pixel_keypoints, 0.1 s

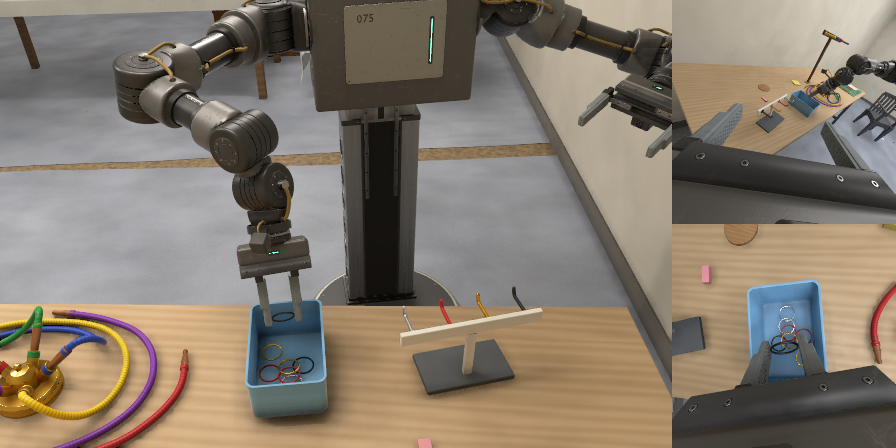R -85 147 948, 14 98 12, -98 15 -14, 37. L 460 -149 964, -74 58 -34, -66 -50 56, 110. Camera 786, -5 -81 -58

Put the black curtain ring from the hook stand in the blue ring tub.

R438552509463654515435662517 L819307500
